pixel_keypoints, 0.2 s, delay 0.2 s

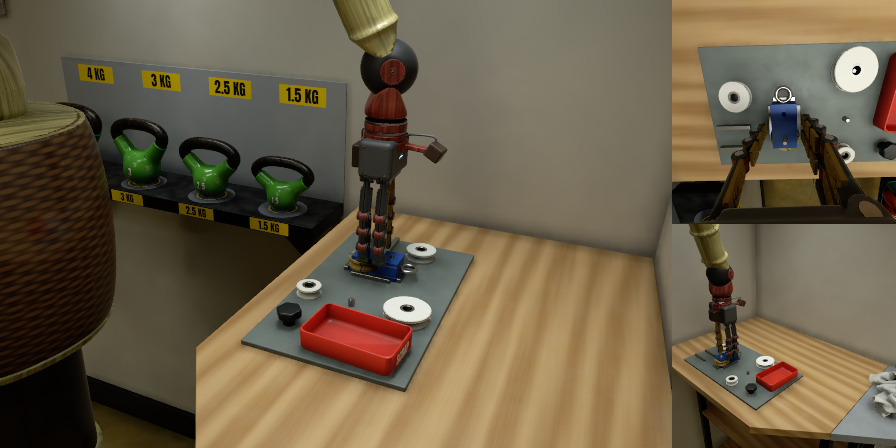R 69 32 933, -2 92 39, -39 35 -85, 55. Base. Camera 1303, 2 -92 -39

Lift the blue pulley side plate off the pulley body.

R546425501545524483538537519 B500500500
